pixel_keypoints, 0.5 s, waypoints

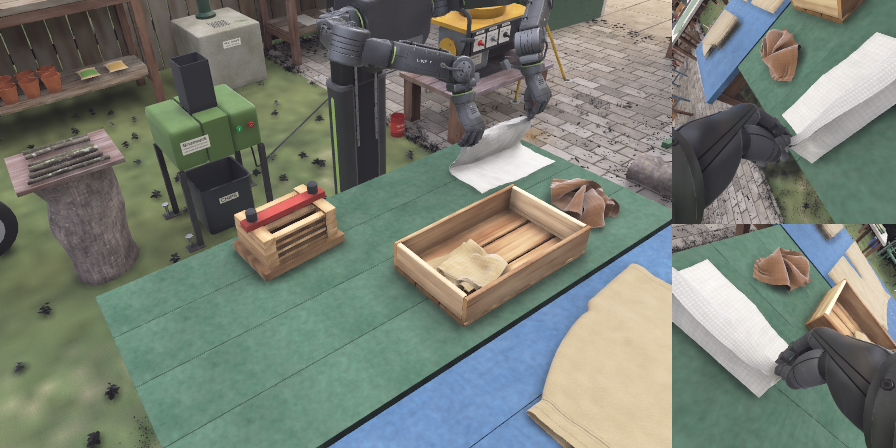R 362 -230 1506, -11 63 77, 58 67 -46, 0, tips 16 42 101, 19 51 106, 4 41 102, -11 41 102, -23 42 92. L 562 -324 1600, -8 63 77, -52 -69 50, 0, tips 17 -50 98, 19 -54 107, 4 -34 100, -11 -39 102, -23 -41 92. Base. Camera 858, -6 -80 -60

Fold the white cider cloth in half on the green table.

R652350492634395495639401496t506538463i497466480m500490494r500500500l500500500 L717309486697352489701358490t505471471i496540478m500503497r500499500l500500500 B500500500
